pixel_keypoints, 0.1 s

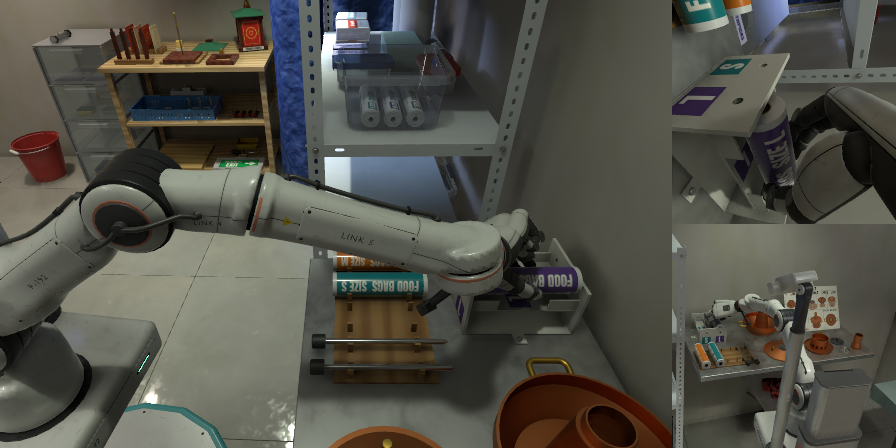R 347 99 789, 75 51 43, 0 -64 76, 41, tips 21 36 176, 33 99 178, 9 98 177, -14 60 80, -31 59 72. Base. Camera 653, -1 -81 -59

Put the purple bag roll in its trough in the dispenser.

R648544515691605522683577507t502517496i499491498m500493498r500499501l501500500 B500500500
